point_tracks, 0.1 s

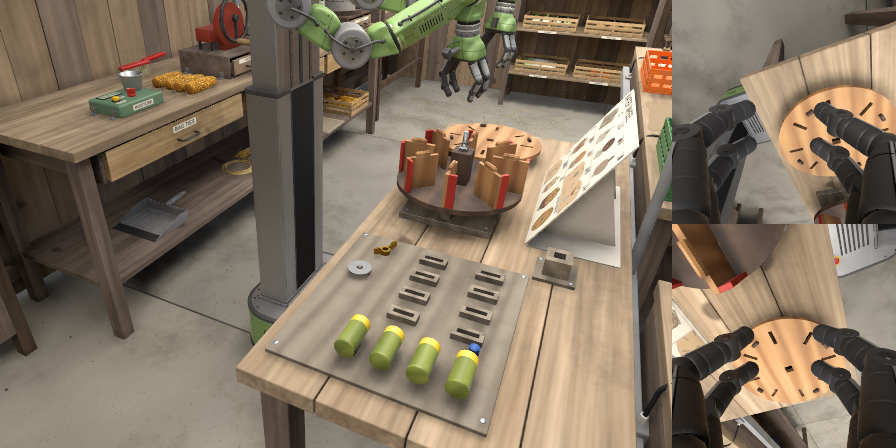R 336 -348 1327, 9 80 59, -69 -38 62, 50, tips 18 -33 146, 18 33 147, -18 33 147, -18 -32 147. L 512 -532 1651, -11 90 43, 69 38 -62, 50, tips 18 33 147, 18 -33 147, -18 -33 147, -18 33 147. Base. Camera 1414, 1 -86 -52
0: (465.6, 45.0, 1.257)
1: (473.9, 94.0, 1.306)
2: (451.5, 88.2, 1.349)
3: (0.018, -0.033, 0.146)
4: (0.018, 0.033, 0.147)
5: (-0.018, 0.033, 0.147)
6: (-0.018, -0.032, 0.147)
10: (500.5, 21.7, 1.600)
11: (500.6, 62.7, 1.630)
12: (481.9, 58.8, 1.672)
13: (0.018, 0.033, 0.147)
14: (0.018, -0.033, 0.147)
15: (-0.018, -0.033, 0.147)
16: (-0.018, 0.033, 0.147)
base: (0.000, 0.000, 0.000)

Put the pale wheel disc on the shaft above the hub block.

0: (465.9, 45.0, 1.258)
1: (474.2, 94.0, 1.307)
2: (451.7, 88.2, 1.350)
3: (0.018, -0.032, 0.146)
10: (500.7, 21.9, 1.601)
11: (500.9, 62.9, 1.631)
12: (482.0, 59.0, 1.674)
base: (0.000, 0.019, 0.000)
